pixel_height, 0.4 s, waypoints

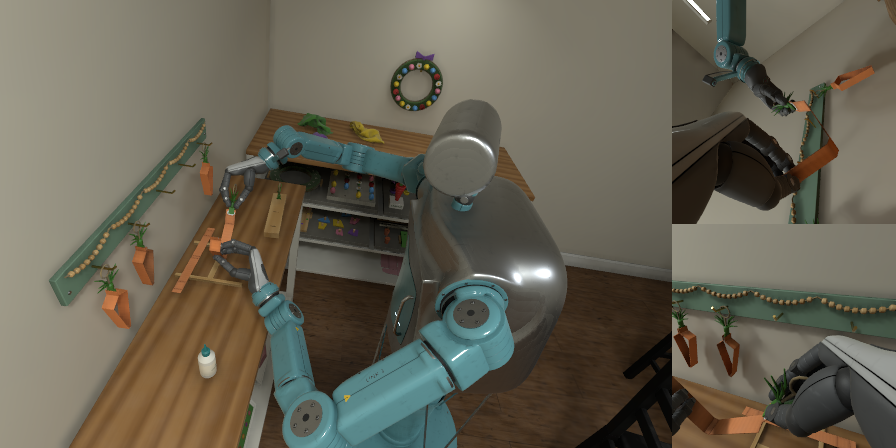R -188 592 788, -12 76 -64, -99 -7 9, 2, tips 15 37 124, 21 55 125, 4 53 125. L -192 643 642, -98 -4 18, -17 58 -79, 0, tips 15 -43 123, 21 -52 124, 4 -53 124. Base. Camera 825, 9 62 78, 99 -14 0

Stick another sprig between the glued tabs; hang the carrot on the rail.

R212204264533499503498t501508497i500494498m500498499 L202254186481497504500t503470483i498522488m501508496 B500500500
